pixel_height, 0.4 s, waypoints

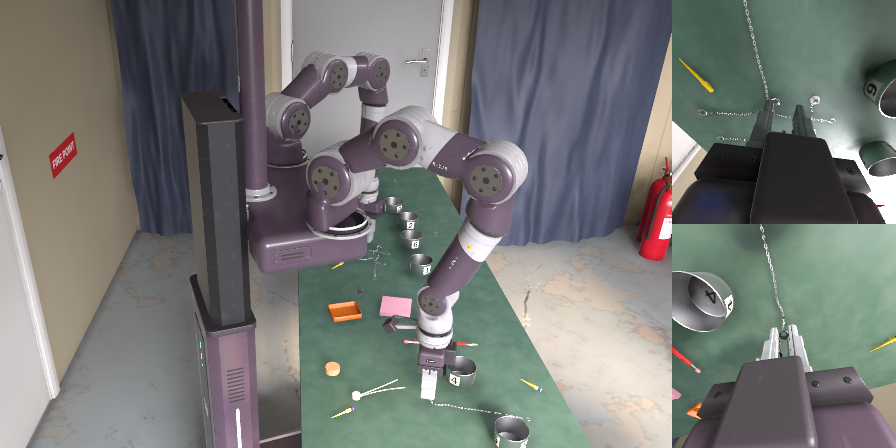R 206 846 968, 0 100 -1, -21 -1 -98, 14. L 103 850 1646, 0 100 0, 91 0 -42, 29. Base. Camera 882, 1 44 90, 100 -2 0

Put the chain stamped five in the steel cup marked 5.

R499356143501500500499 L363235032 B500500500
